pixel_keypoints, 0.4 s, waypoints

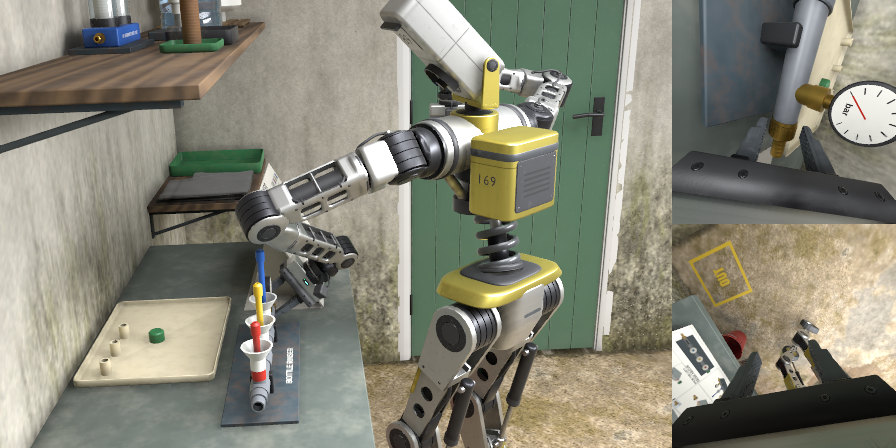R 311 -207 1983, 3 95 31, 100 0 -10, 66. L -154 185 1670, -80 58 14, -60 -76 -27, 46. Base. Camera 1529, -3 -95 -32

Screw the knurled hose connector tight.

R613320500 L474575500429612503435625496 B500500500
